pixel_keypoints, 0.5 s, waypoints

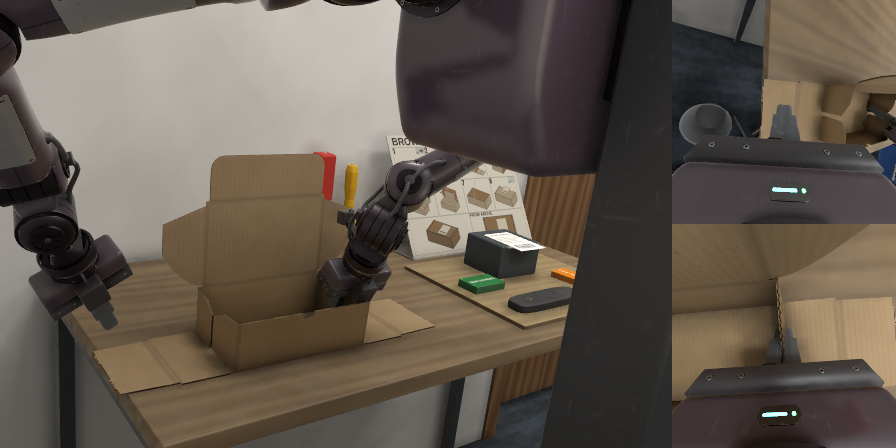R -3 151 1163, -35 70 62, 83 -7 56, 2. L -317 131 929, 9 67 74, 78 -51 36, 0. Base. Camera 487, 10 -96 -27

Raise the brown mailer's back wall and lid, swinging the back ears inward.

R522565501492632503500631501 L193597479245657486230674486 B500500500
